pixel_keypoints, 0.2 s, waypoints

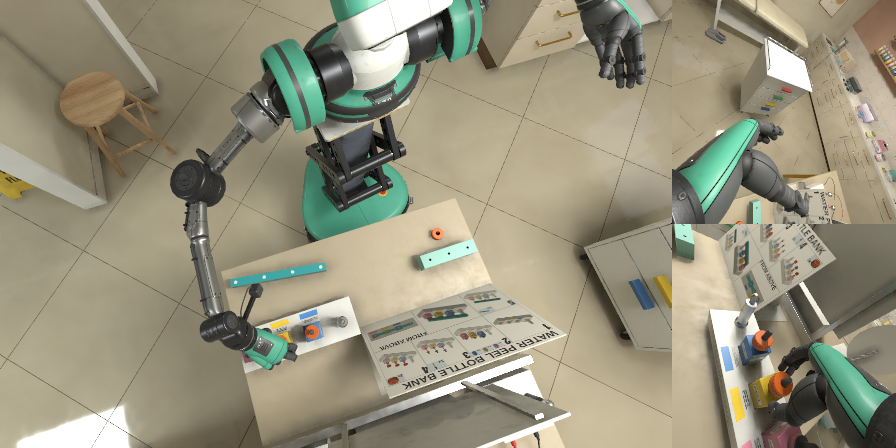R -146 306 938, 0 27 96, 87 48 -14, 46, tips 15 16 124, 24 77 125, 6 78 125, -10 40 65, -21 39 59. L 522 -272 663, 4 100 7, -88 7 -47, 96, tips 15 12 123, 21 -106 124, 4 -106 125, -13 -107 122, -28 -104 102. Base. Camera 1110, 0 -27 -96

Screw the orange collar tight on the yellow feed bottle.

R435679500432674496455677504t500500500i500500500m500500500r500500501l500500500 L783176500 B500500500
